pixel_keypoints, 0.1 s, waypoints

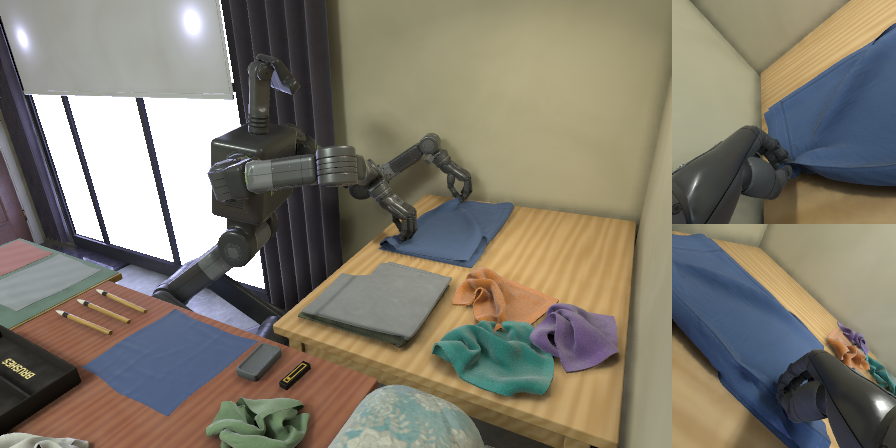R 212 34 1430, 9 92 38, 88 11 -47, 0, tips 16 49 120, 22 57 125, 4 54 124, -12 51 122, -28 53 109. L 441 -92 1662, 9 92 39, -91 -8 40, 0, tips 17 -47 121, 22 -59 126, 4 -55 124, -13 -52 122, -28 -53 109. Base. Camera 1413, -7 -92 -40

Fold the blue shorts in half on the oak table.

R566451493564505493571507493t505530481i497476489m501490495r500500500l500500500 L622407496t504470481i498526488m500510495r500501500l501501500 B501500500
